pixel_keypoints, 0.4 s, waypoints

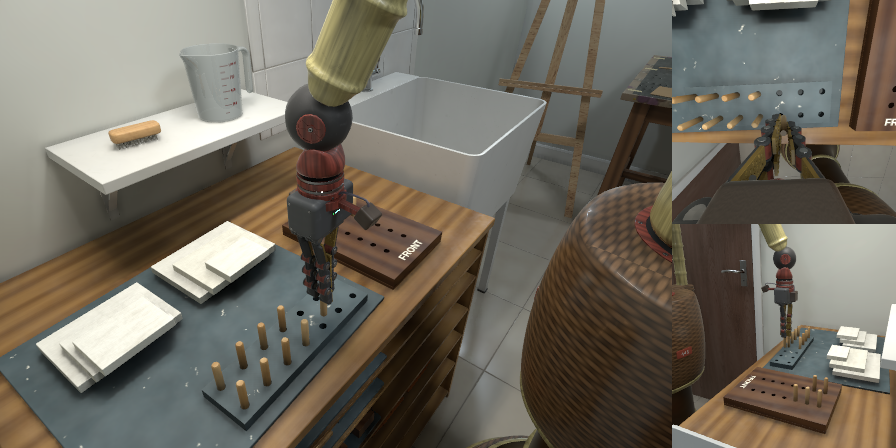R -20 98 669, 0 83 56, 59 -46 67, 9. Base. Camera 1310, -1 -83 -56

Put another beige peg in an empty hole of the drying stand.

R493411686490500674497493662 B500500500
